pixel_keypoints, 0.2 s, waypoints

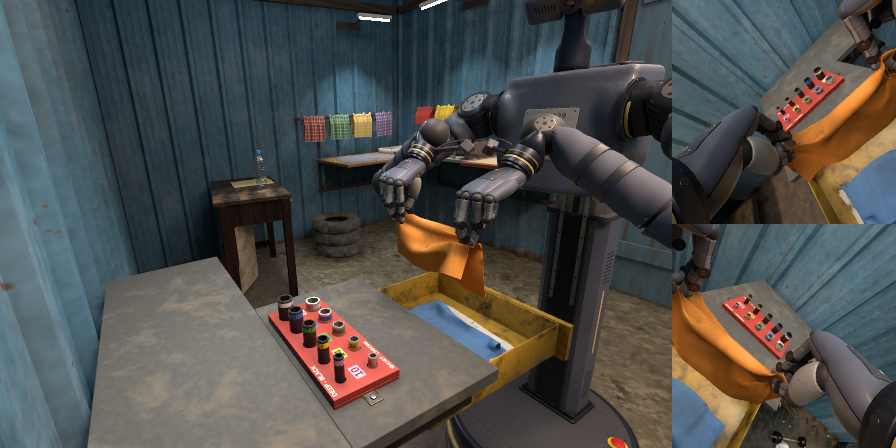R 141 -14 799, -11 97 20, -75 5 -66, 0, tips 16 30 123, 23 44 124, 5 42 123, -10 42 56, -22 41 51. L 243 27 646, -10 97 21, 94 2 35, 0, tips 17 -40 123, 25 -53 125, 5 -53 124, -10 -43 56, -22 -42 51. Base. Camera 1207, -5 -95 -29

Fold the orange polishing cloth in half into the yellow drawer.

R569409500t501516495i497493496m500495497r501500500l500500500 L644422500t501482492i496510496m500507496r500500500l500500500 B500500500
